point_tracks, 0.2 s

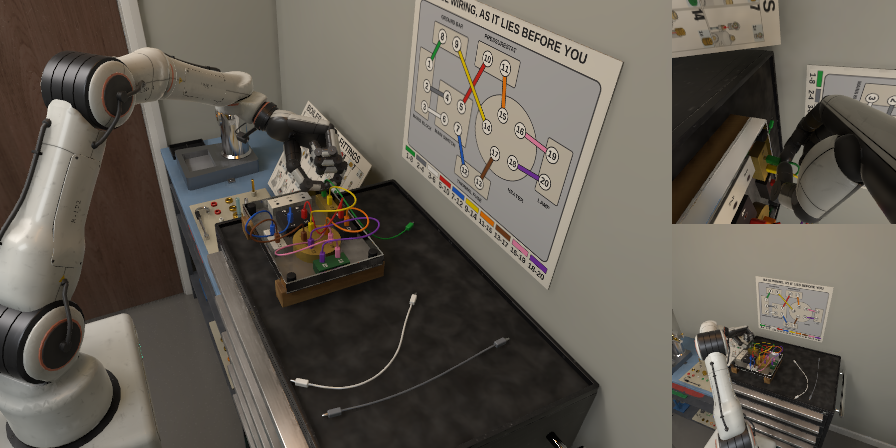R -19 -71 1166, 33 92 -21, 91 -25 33, 0, tips 24 56 153, 27 75 155, 9 62 97, -14 57 87, -30 56 78. Base. Camera 740, 0 -80 -60
0: (308.5, 140.6, 1.192)
1: (322.0, 191.1, 1.163)
2: (330.5, 189.0, 1.169)
3: (0.024, 0.056, 0.153)
4: (0.027, 0.075, 0.155)
5: (0.009, 0.062, 0.097)
6: (-0.014, 0.057, 0.087)
7: (-0.030, 0.056, 0.078)
base: (0.000, 0.000, 0.000)

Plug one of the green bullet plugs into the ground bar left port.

0: (309.2, 145.4, 1.197)
1: (322.4, 195.7, 1.168)
2: (331.0, 193.6, 1.174)
3: (0.026, 0.065, 0.149)
4: (0.029, 0.066, 0.151)
5: (0.009, 0.063, 0.093)
6: (-0.014, 0.058, 0.084)
7: (-0.030, 0.057, 0.075)
